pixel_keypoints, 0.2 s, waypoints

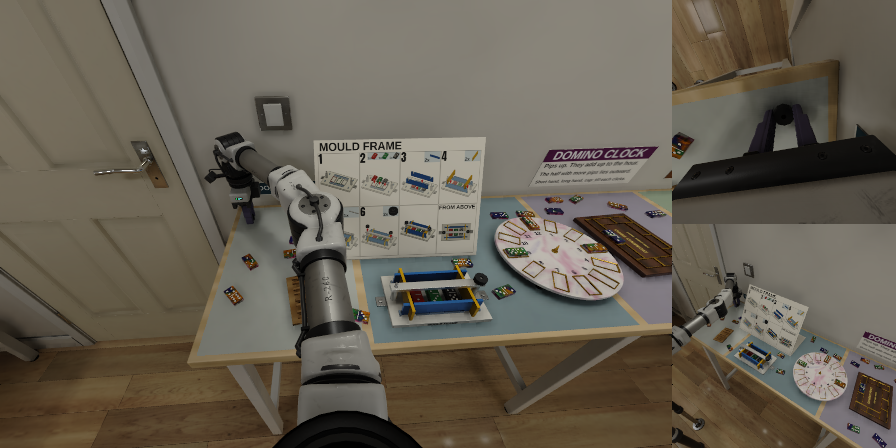R -262 -23 813, 0 75 66, -11 -66 74, 25. Base. Head 6 41. Camera 1385, 0 -75 -66

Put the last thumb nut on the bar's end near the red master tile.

R403425477412480490413474468 B500500500 E504500
